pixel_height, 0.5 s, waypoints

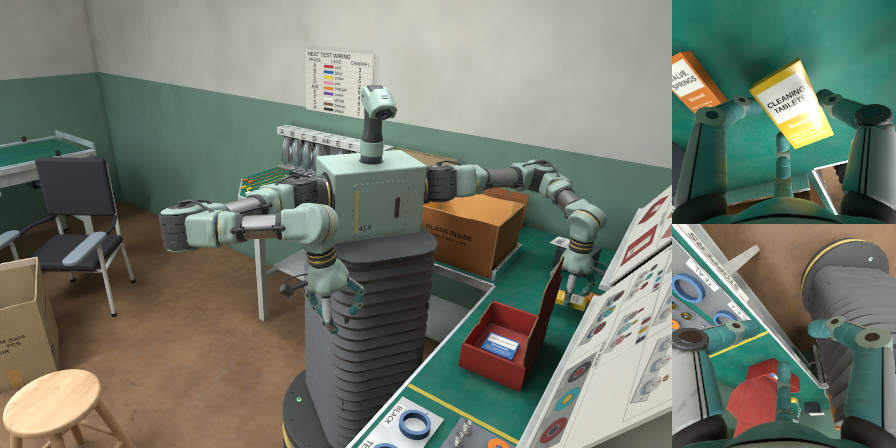R 10 611 841, 20 98 4, 14 -7 99, 60, tips 0 -38 140, 33 19 139, -33 19 140. L 693 742 1148, 1 100 -2, -53 -1 -85, 60, tips 0 48 147, 27 -17 145, -28 -18 145. Base. Camera 801, 1 41 91, 100 -1 0

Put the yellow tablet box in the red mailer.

R336317190500500500499t500500500i499500500m500501500 L528285105495430499484t500484498i500511498m499509499 B500500500
